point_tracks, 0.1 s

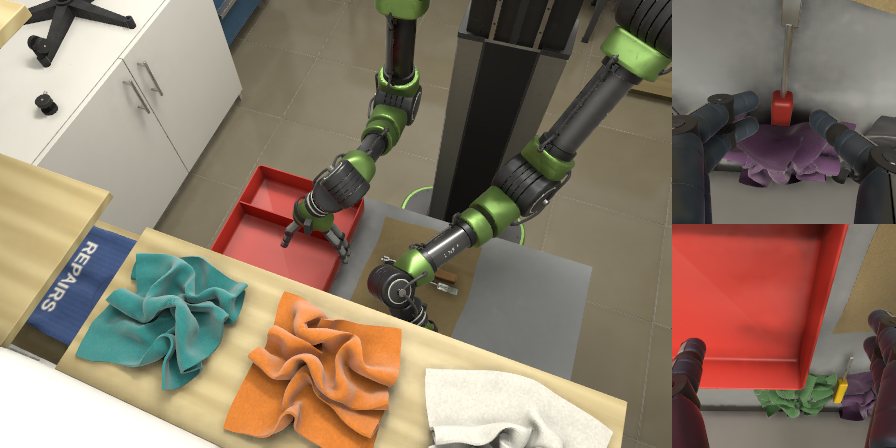R -49 58 1180, 0 67 74, 97 19 -17, 126, tips 0 -75 146, 12 74 147, -12 74 147. L 153 311 1110, -8 75 66, 91 33 -26, 41, tips 0 29 145, 12 -28 147, -12 -28 146. Base. Camera 1183, -8 -48 -88
0: (312.2, 212.6, 1.091)
1: (284.4, 241.7, 1.193)
2: (344.5, 254.0, 1.167)
3: (0.000, -0.075, 0.146)
4: (0.012, 0.074, 0.147)
5: (-0.012, 0.074, 0.147)
10: (414.8, 331.4, 1.031)
11: (417.8, 370.2, 1.102)
12: (391.8, 359.3, 1.118)
13: (0.000, 0.029, 0.145)
14: (0.012, -0.028, 0.147)
15: (-0.012, -0.028, 0.146)
base: (0.000, 0.000, 0.000)

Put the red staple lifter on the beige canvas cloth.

0: (312.2, 212.7, 1.091)
1: (284.4, 241.8, 1.193)
2: (344.5, 254.1, 1.167)
10: (412.9, 336.4, 1.034)
11: (416.2, 374.0, 1.107)
12: (390.4, 363.2, 1.122)
13: (0.000, 0.030, 0.145)
14: (0.012, -0.028, 0.146)
